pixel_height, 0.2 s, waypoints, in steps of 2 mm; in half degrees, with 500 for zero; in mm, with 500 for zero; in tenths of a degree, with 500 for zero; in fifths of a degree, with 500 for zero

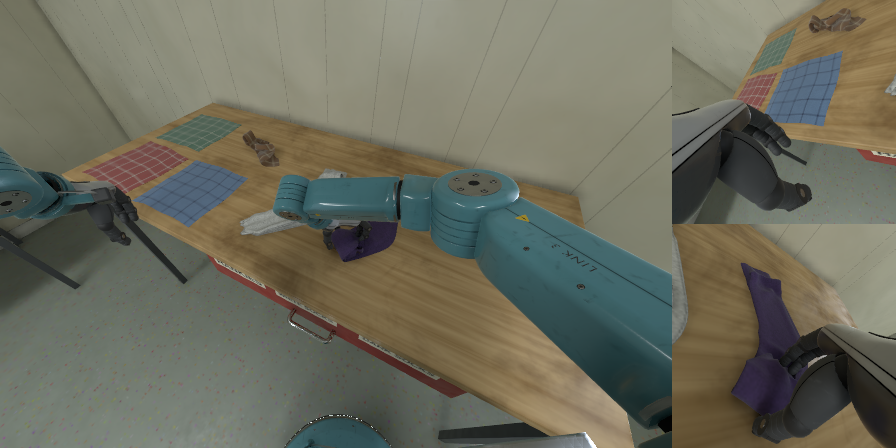R 23 487 383, 4 100 1, 92 -4 38, 67, tips 15 6 124, 21 88 125, 4 88 125. L -415 361 316, 0 100 0, 38 0 -92, 50, tips 15 -14 124, 21 -79 125, 4 -79 125. Base. Head -5 48. Camera 1314, 0 74 67, 100 0 0

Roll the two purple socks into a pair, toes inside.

R344240411501500500501t500499500i500500500m500500500 L126226476500500500501t500500500i500500500m500500500 B500500500
